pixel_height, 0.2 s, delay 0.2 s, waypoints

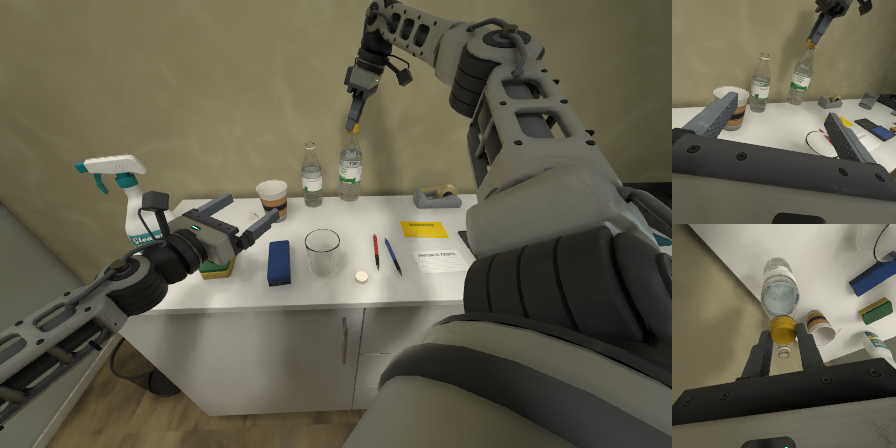R 42 160 635, -27 96 8, -32 -1 -95, 30. L -169 252 383, 46 0 89, 89 0 -46, 110. Camera 445, 0 61 80, 100 0 0

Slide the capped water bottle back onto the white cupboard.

R356140233500508499470 L248207194500501500500
